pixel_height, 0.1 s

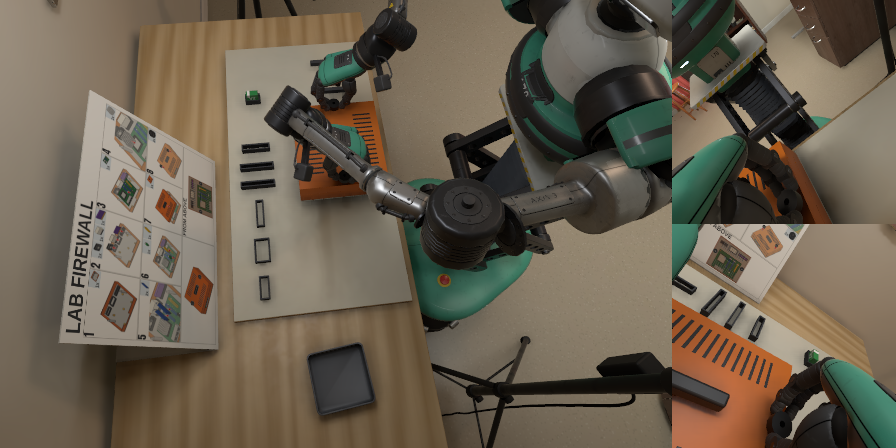R 23 757 605, 0 100 0, -100 0 5, 17, tips 15 30 124, 24 61 126, 6 63 125, -10 40 60, -21 40 55. L 46 756 422, 0 100 -1, -100 -1 -9, 17, tips 14 -29 124, 24 -60 125, 6 -62 125, -10 -40 62, -21 -40 56. Base. Camera 850, 3 92 38, 100 -4 0

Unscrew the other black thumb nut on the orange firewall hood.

R333102094500444500485t501516495i498491497m500493497r500500498l500500498 L344174094501444500485t502485496i498510497m500508497r500500497l501499499
